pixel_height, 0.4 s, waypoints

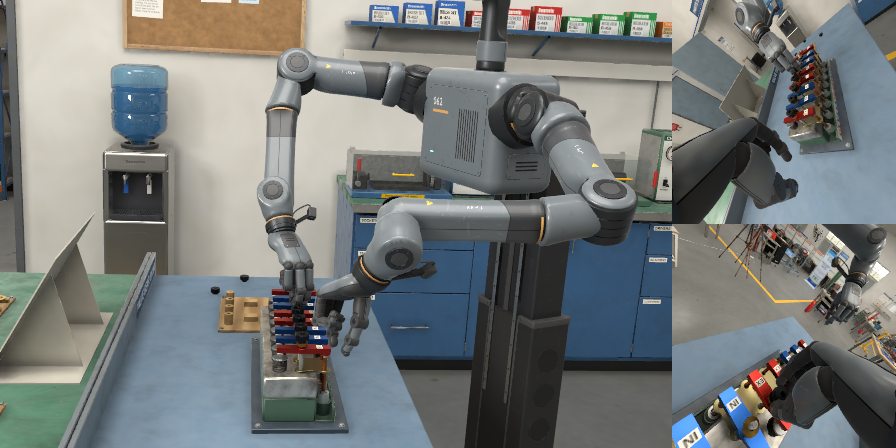R -54 537 1595, 0 100 0, 43 0 -90, 20, tips 17 29 124, 25 65 125, 6 65 125, -13 40 67. L 30 502 1263, -13 98 -11, 66 0 -75, 13, tips 16 -26 123, 25 -67 125, 6 -43 74, -13 -40 67. Base. Camera 719, 1 23 97, 100 -5 0

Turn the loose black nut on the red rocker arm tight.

R296296181499586500483t501511497i500495499m500497498r500500495 L337341217500500500501t500500500i500500500m500500500r500500500 B500500500
